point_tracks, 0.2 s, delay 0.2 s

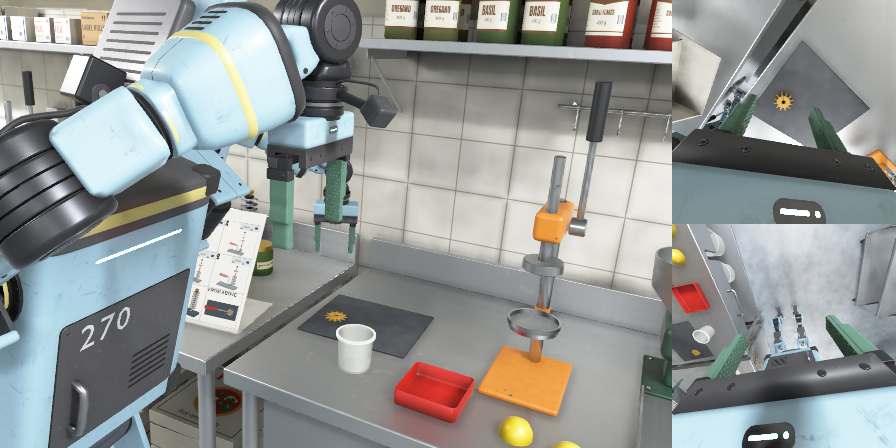R -29 -2 658, -4 95 30, -44 25 -86, 110. L -5 60 1526, -5 95 31, 100 5 0, 74. Base. Camera 684, 5 -95 -29
0: (312.7, 113.7, 0.622)
1: (334.4, 208.5, 0.714)
2: (279.0, 237.2, 0.602)
10: (335.4, 201.8, 1.490)
11: (351.1, 247.1, 1.527)
12: (315.0, 245.2, 1.526)
base: (0.000, 0.000, 0.000)

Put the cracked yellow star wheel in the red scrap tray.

0: (312.9, 113.7, 0.622)
1: (334.6, 208.5, 0.714)
2: (279.2, 237.3, 0.602)
10: (336.9, 235.2, 1.453)
11: (353.0, 279.9, 1.495)
12: (316.3, 280.0, 1.483)
